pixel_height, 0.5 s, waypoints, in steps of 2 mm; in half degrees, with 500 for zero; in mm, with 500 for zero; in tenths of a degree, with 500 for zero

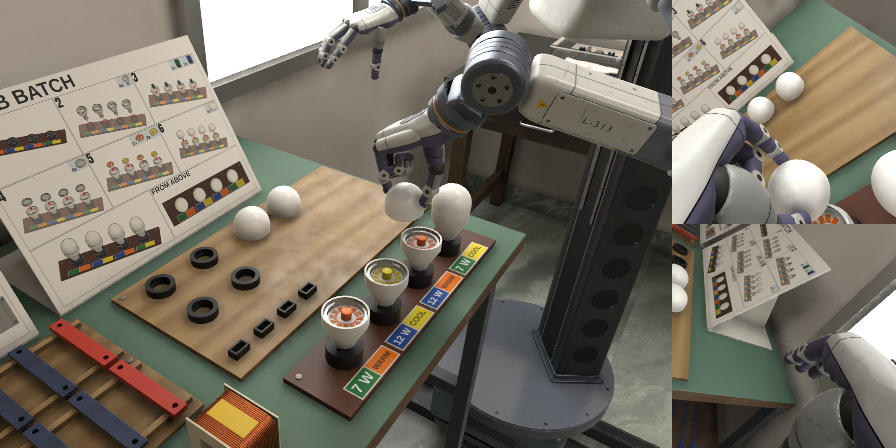R 38 371 1143, -30 94 -15, -84 -34 -43, 96, tips 15 -12 123, 21 106 124, 4 106 125, -13 107 122, -28 104 102. L 103 396 690, -1 100 0, 81 1 -59, 28, tips 14 -16 124, 16 -75 125, 7 -45 63, -10 -42 56, -22 -42 51. Base. Camera 1358, 1 55 84, 100 -1 0

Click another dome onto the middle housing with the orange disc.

R351067494500500500500t500500500 L422205478500499500485t502483497i501517497m500500500r500500500l500500500 B500500500
